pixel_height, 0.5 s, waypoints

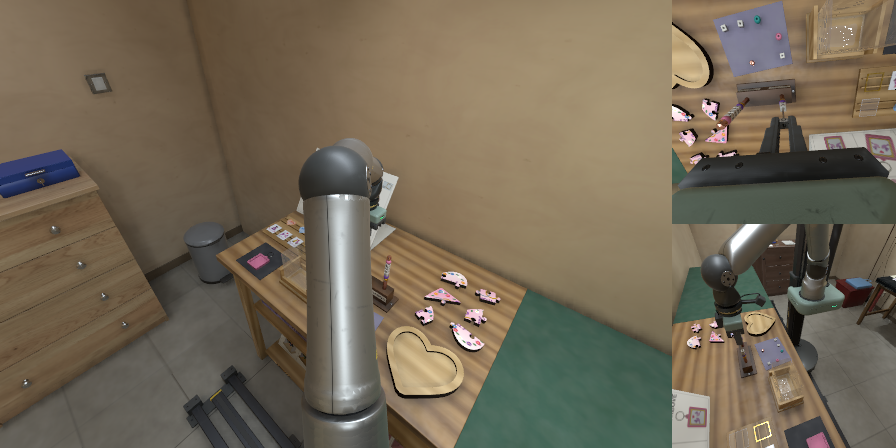R 82 558 673, 0 100 0, -75 0 67, 12. Base. Camera 759, 0 60 80, 100 0 0

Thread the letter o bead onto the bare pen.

R362247168500500500497
